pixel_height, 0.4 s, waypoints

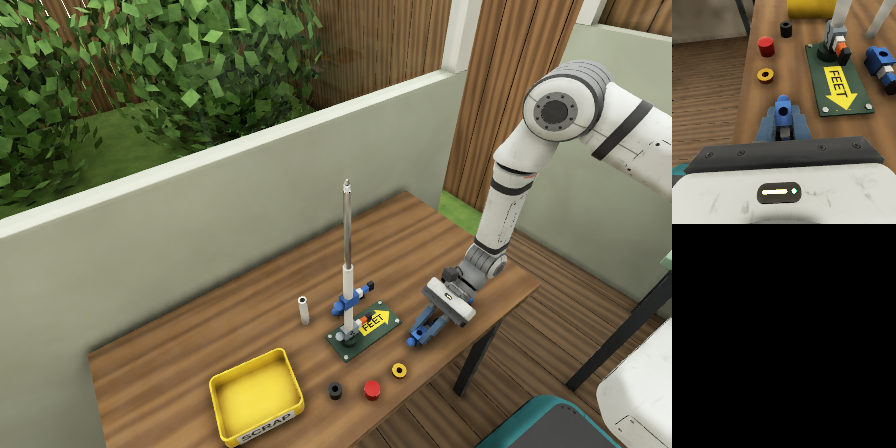R 167 732 419, -66 57 -48, -59 0 81, 20. Camera 751, -2 68 73, 100 3 0

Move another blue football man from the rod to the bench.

R419334017500500500516
